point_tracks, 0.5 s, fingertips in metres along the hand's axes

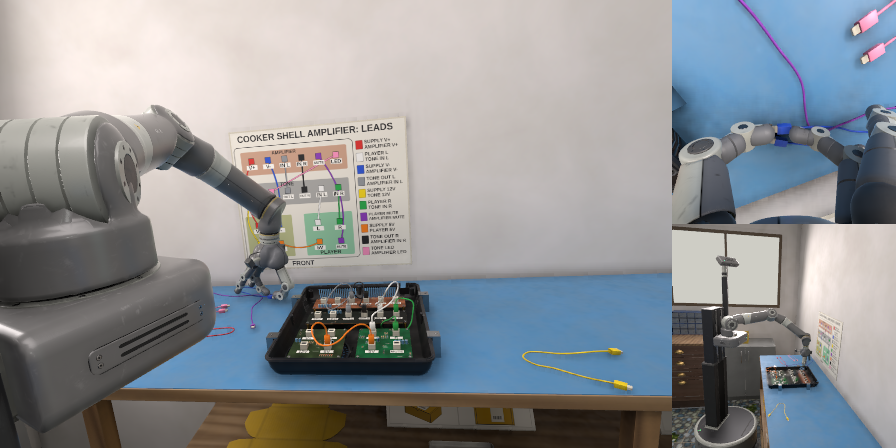R -201 222 1144, -2 97 25, -85 -15 51, 17, tips 0 -24 158, 30 110 168, 0 16 159, -30 110 168. Base. Camera 437, -8 -98 -19
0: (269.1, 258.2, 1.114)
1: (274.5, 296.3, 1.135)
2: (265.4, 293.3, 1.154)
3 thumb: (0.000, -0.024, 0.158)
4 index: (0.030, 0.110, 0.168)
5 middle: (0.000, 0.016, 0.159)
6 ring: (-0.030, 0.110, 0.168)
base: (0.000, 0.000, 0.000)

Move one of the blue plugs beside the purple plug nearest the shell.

0: (269.0, 255.4, 1.112)
1: (272.6, 293.1, 1.137)
2: (267.2, 291.3, 1.148)
3 thumb: (0.000, -0.020, 0.157)
5 middle: (0.000, 0.011, 0.157)
